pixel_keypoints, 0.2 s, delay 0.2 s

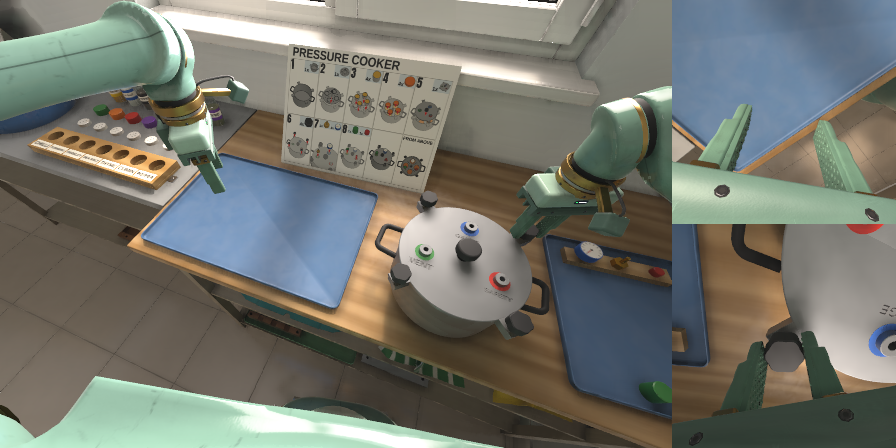R 349 11 477, 0 58 81, -100 3 -2, 31. L -222 -92 490, 1 58 82, 31 78 -55, 56. Base. Head 8 54. Camera 1316, 0 -59 -81

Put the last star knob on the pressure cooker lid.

R741438504704497521677519483 L351336501 B500500500
